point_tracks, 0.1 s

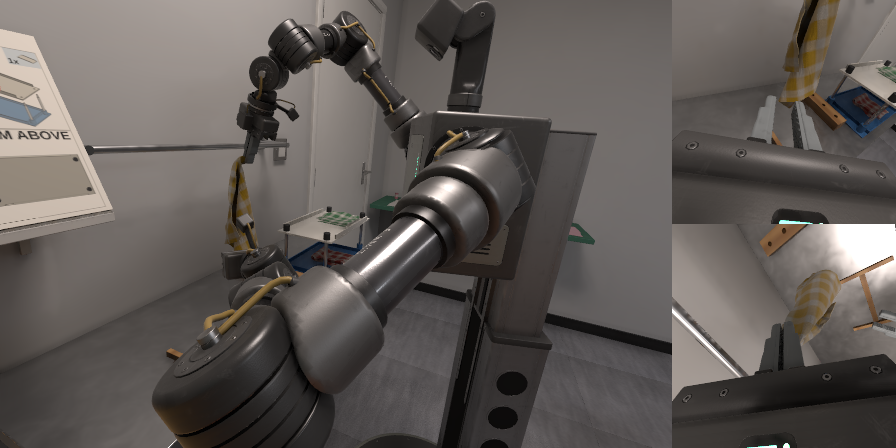R -223 -169 840, -35 81 47, 64 57 -52, 2. L -208 69 730, -48 -6 88, 88 -8 47, 21. Base. Camera 487, 7 -96 -28
0: (259.1, 110.8, 0.784)
1: (245.3, 154.5, 0.845)
2: (249.7, 158.7, 0.834)
10: (255.4, 263.2, 0.625)
11: (250.3, 253.0, 0.740)
12: (231.4, 255.3, 0.720)
base: (0.000, 0.000, 0.000)

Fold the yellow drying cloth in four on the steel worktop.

0: (257.6, 110.8, 0.783)
1: (244.2, 154.8, 0.844)
2: (247.6, 158.5, 0.832)
10: (260.5, 253.9, 0.639)
11: (250.4, 248.4, 0.751)
12: (232.2, 251.1, 0.729)
base: (0.000, 0.000, 0.001)
